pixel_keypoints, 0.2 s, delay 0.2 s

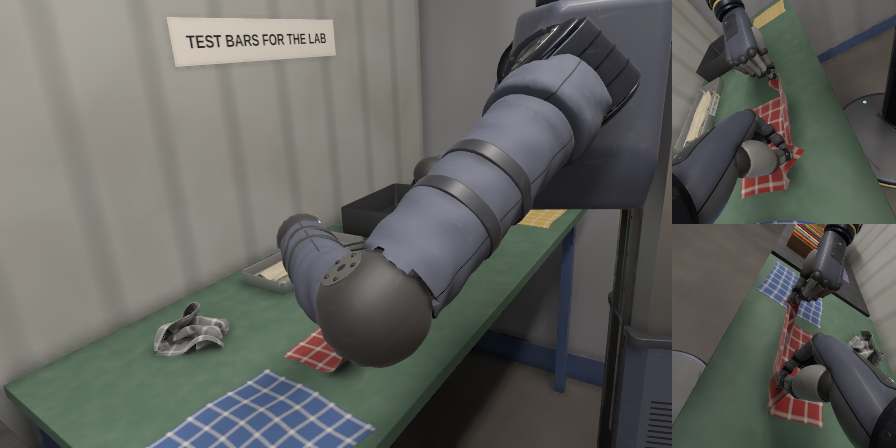R 162 113 974, 16 95 25, -74 29 -60, 0, tips 13 49 123, 16 58 125, 7 46 63, -10 42 56, -22 42 51. L 42 174 824, 17 95 26, -42 31 -86, 0, tips 18 -52 123, 15 -63 125, 6 -45 63, -10 -43 56, -22 -42 51. Base. Camera 530, -9 -95 -31

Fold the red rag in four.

R548480527564560523555567520t506532482i507467482m500500500r499500500l501500500 L486531529498633520504623525t502470482i507534483r500500500l501500501 B500500500
